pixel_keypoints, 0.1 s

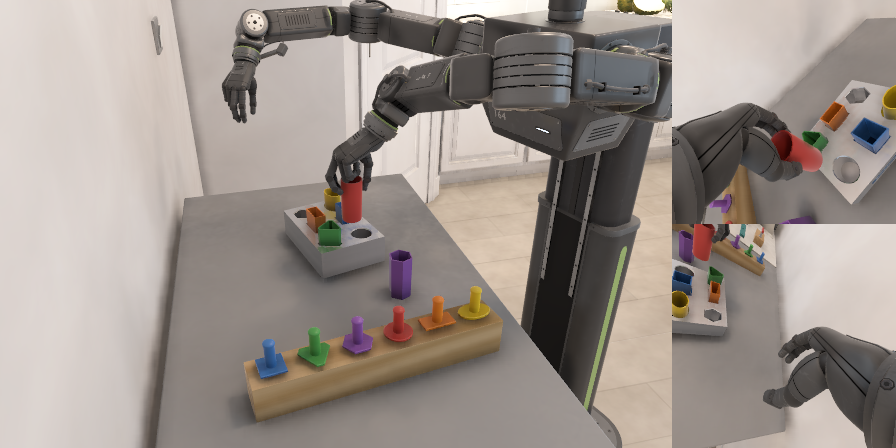R -208 -258 1275, 4 88 48, -30 46 -83, 48, tips 13 9 105, 20 70 106, 5 70 105, -8 34 55, -18 33 50. L 28 -71 1029, 3 88 48, 98 -12 16, 34, tips 13 -14 104, 20 -61 105, 5 -61 105, -8 -34 48, -18 -35 43. Base. Camera 610, -4 -88 -47

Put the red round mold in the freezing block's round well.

R405257500418327502403342498t500499500i500500500m500500500r500500500l500500500 L521349534531436530513438533t501485497i499508498m500508497r500499499l500500500 B500500500
